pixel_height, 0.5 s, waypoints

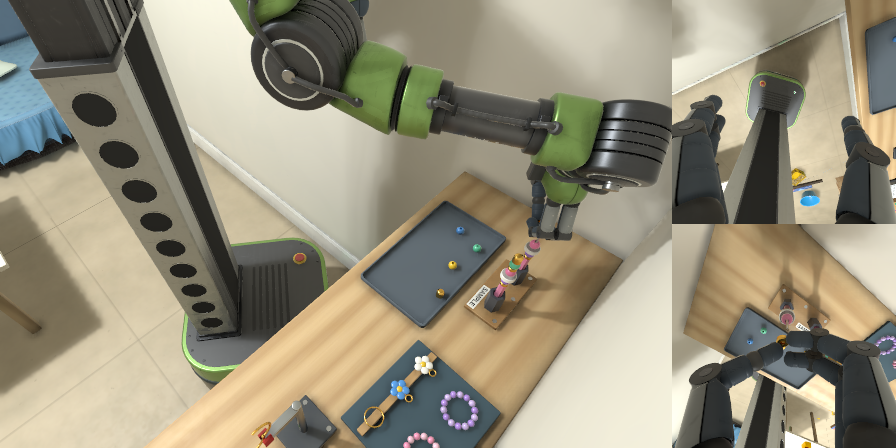R 299 502 414, 2 100 4, -9 5 -99, 1, tips 0 -9 129, 12 11 131, -12 7 130. L 21 414 765, 2 100 -1, 30 -2 -95, 126, tips 0 75 145, 12 -74 147, -12 -74 147. Base. Camera 669, -2 77 64, 100 3 0

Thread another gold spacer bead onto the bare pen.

R536222169501502501499t500502500i500495497 L351057255500500500500 B500500500
